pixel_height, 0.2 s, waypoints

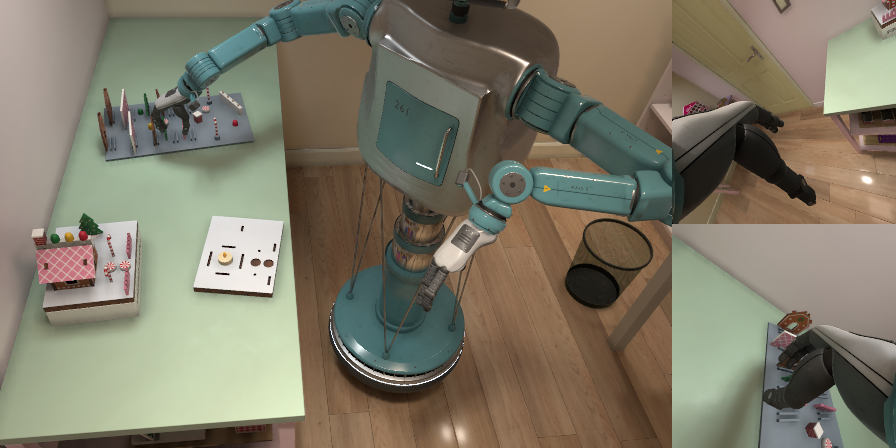R -393 1052 1314, 1 100 0, -98 1 19, 48, tips 15 15 125, 21 78 125, 4 78 126. L 241 849 653, 0 100 0, 69 0 73, 96, tips 15 12 123, 21 -106 124, 4 -106 125. Base. Camera 1162, 4 73 68, 100 -6 0

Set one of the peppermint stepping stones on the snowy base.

R167115115501509501499t500500500i500500500m500500500 L442282313500500500500 B500500500
